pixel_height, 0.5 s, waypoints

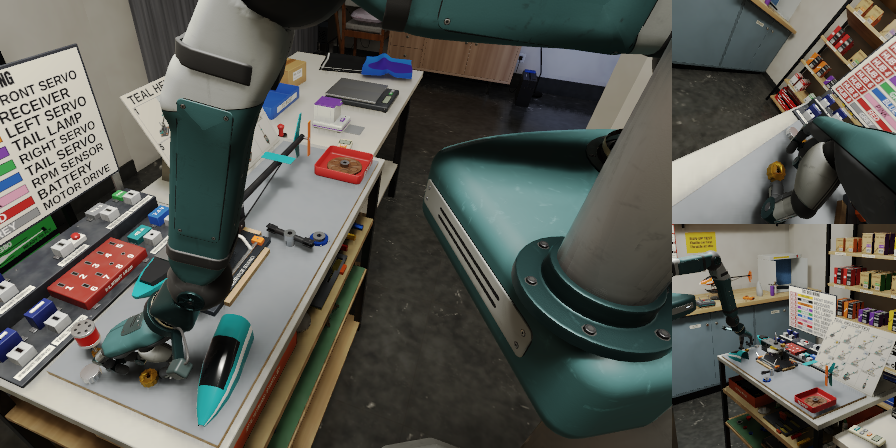R -261 571 328, 0 100 0, -100 0 6, 29, tips 16 16 107, 16 78 108, 6 44 74. Base. Camera 604, 3 63 78, 100 -5 0

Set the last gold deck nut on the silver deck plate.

R150378015500501500490t501507500i501492500m500500499 B500500500
